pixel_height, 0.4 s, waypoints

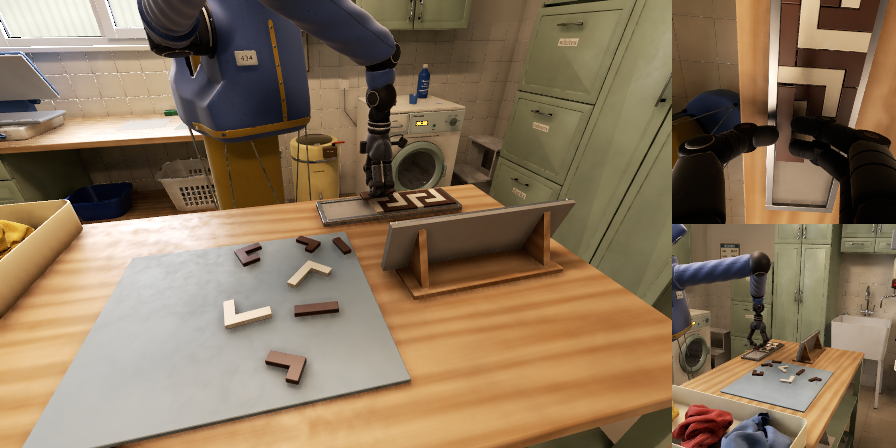R 110 390 830, 0 100 0, 22 1 -98, 12, tips 0 -18 159, 15 17 160, -15 17 160. Camera 430, -1 52 86, 100 1 0

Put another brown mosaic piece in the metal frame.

R374193032500500501488t500505498i500496498m500496498
